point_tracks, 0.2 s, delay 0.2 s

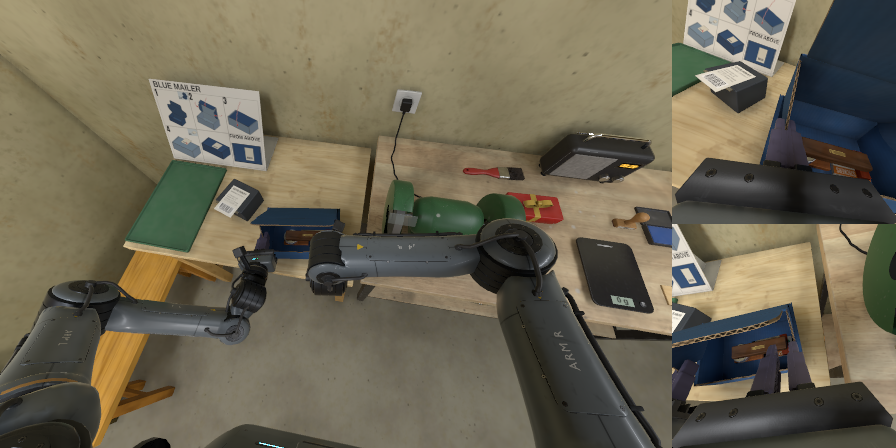R -16 44 688, 0 -33 95, 100 5 2, 16. L -228 43 760, -3 -68 73, 100 -7 -3, 2. Base. Camera 832, 0 -42 -91
0: (328.7, 257.4, 0.574)
1: (323.4, 237.9, 0.687)
2: (335.7, 238.5, 0.688)
10: (255.8, 267.1, 0.672)
11: (267.2, 236.2, 0.760)
12: (260.5, 236.7, 0.760)
base: (0.000, 0.000, 0.000)

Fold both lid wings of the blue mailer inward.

0: (310.0, 249.9, 0.488)
1: (308.2, 238.7, 0.606)
2: (316.0, 238.0, 0.607)
10: (256.0, 267.0, 0.673)
11: (266.9, 236.0, 0.760)
12: (260.7, 236.5, 0.760)
